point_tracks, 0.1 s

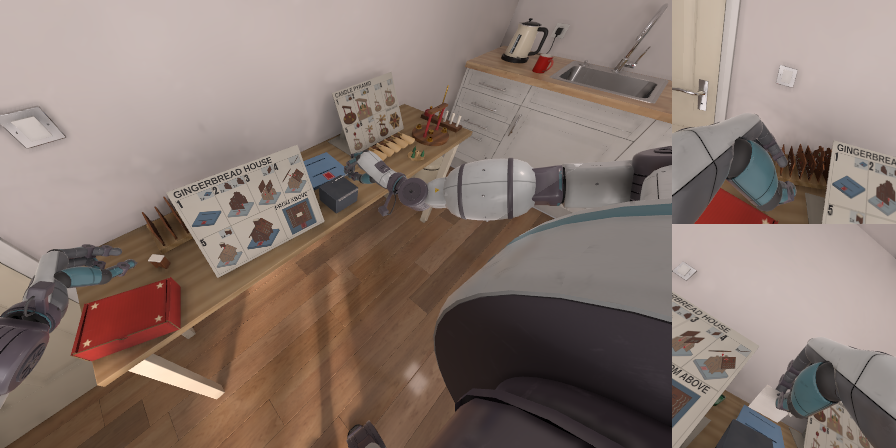R 52 -175 842, -49 -1 87, -41 -88 -24, 0, tips 22 52 154, 30 68 155, 5 66 154. L -497 80 565, 29 -12 95, 84 51 -19, 14, tips 21 -34 153, 23 -82 155, 9 -55 93. Base. Camera 1507, 0 -65 -76
0: (372.0, 164.9, 0.738)
1: (351.4, 174.4, 0.845)
2: (349.1, 168.9, 0.840)
3: (0.022, 0.052, 0.154)
4: (0.030, 0.068, 0.155)
5: (0.005, 0.066, 0.154)
10: (44.2, 274.5, 0.451)
11: (123.0, 261.9, 0.561)
12: (113.0, 254.0, 0.568)
13: (0.021, -0.034, 0.153)
14: (0.023, -0.082, 0.155)
15: (0.009, -0.055, 0.093)
base: (0.000, 0.000, 0.000)

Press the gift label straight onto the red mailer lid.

0: (372.0, 164.9, 0.737)
1: (351.4, 174.3, 0.844)
2: (349.1, 168.9, 0.839)
3: (0.021, 0.059, 0.151)
4: (0.030, 0.063, 0.152)
5: (0.006, 0.063, 0.152)
10: (43.7, 274.8, 0.450)
11: (122.6, 262.0, 0.561)
12: (112.7, 254.2, 0.567)
14: (0.023, -0.081, 0.154)
base: (-0.003, 0.021, -0.012)
